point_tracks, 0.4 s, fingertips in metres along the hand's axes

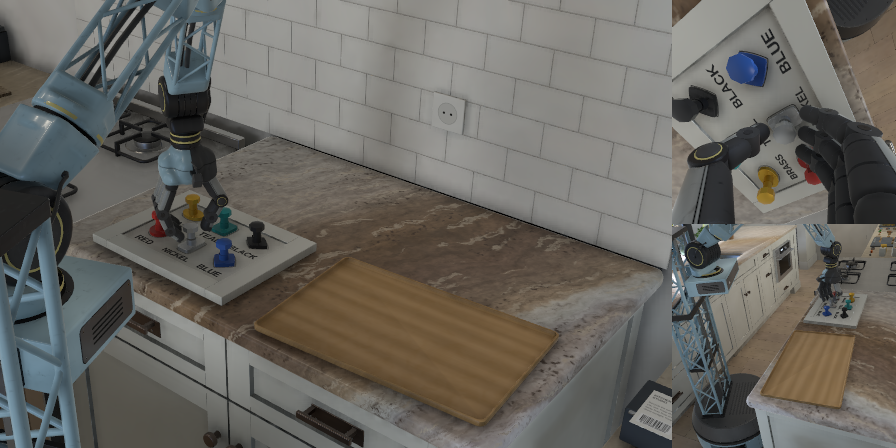R -296 -2 1953, -2 88 47, -96 12 -27, 38, tips 0 -32 176, 30 28 178, 0 29 178, -30 28 178. Camera 1913, 2 -88 -47
0: (186.6, 168.7, 1.897)
1: (203.8, 220.5, 1.961)
2: (175.7, 223.9, 1.945)
3 thumb: (0.000, -0.032, 0.176)
4 index: (0.030, 0.028, 0.178)
5 middle: (0.000, 0.029, 0.178)
6 ring: (-0.030, 0.028, 0.178)

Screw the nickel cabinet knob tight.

0: (186.7, 168.8, 1.898)
1: (197.6, 216.6, 1.976)
2: (181.7, 228.1, 1.931)
3 thumb: (0.000, -0.031, 0.176)
4 index: (0.030, 0.029, 0.178)
6 ring: (-0.030, 0.029, 0.178)
